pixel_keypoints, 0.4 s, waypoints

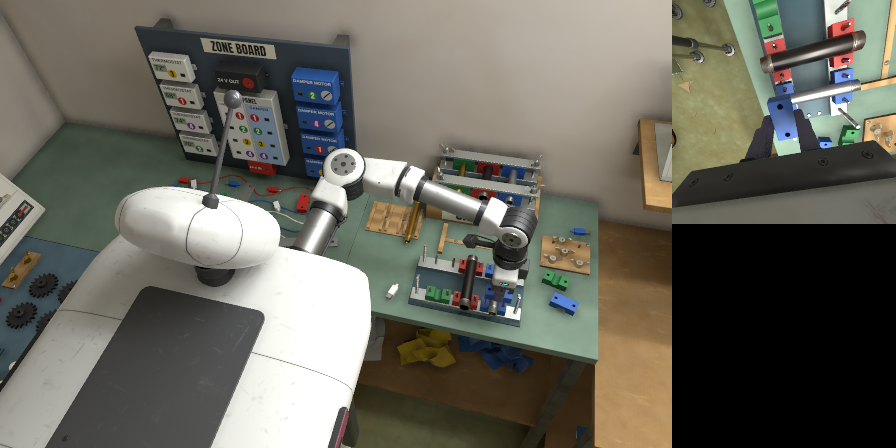R 370 150 1236, 8 64 76, 29 -75 60, 29. Base. Camera 2034, -8 -64 -76

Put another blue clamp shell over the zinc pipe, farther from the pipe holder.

R667553516658604522659594508
